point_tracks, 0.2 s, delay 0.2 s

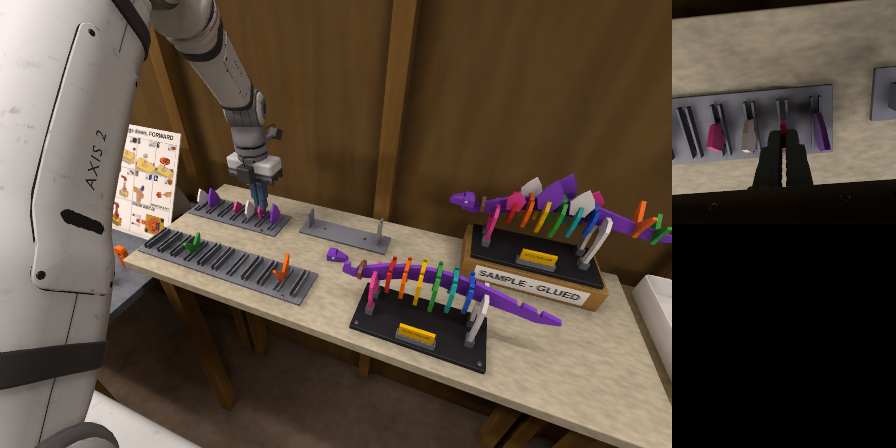R -179 -49 756, -1 79 61, 93 23 -29, 4. Base. Camera 471, 1 -79 -61
0: (252.3, 156.1, 0.683)
1: (255.8, 201.4, 0.759)
2: (264.3, 203.5, 0.752)
base: (0.000, 0.000, 0.000)

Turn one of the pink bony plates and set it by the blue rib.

0: (257.1, 131.9, 0.630)
1: (261.2, 183.1, 0.707)
2: (268.6, 185.2, 0.700)
